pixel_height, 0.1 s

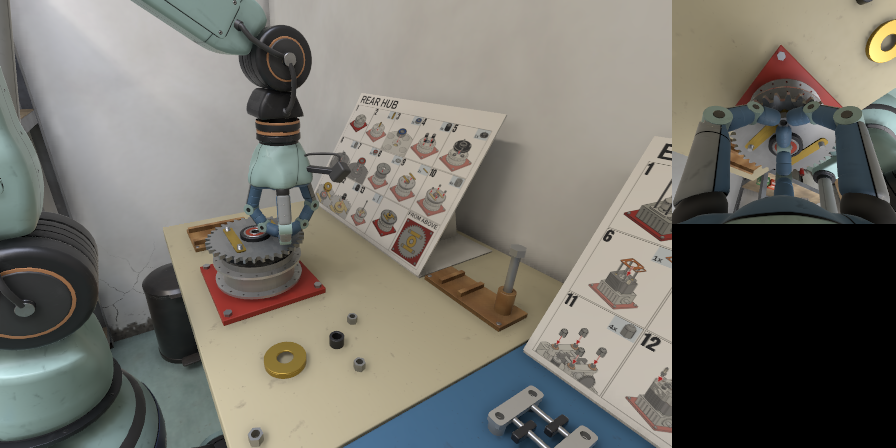R -78 253 492, -1 100 0, -75 0 -66, 9, tips 0 -13 132, 11 6 132, -10 6 132. Base. Camera 345, 0 42 91, 100 -1 0

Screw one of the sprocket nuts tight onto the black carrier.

R283236093500498500491t500503498i494497496m505496496
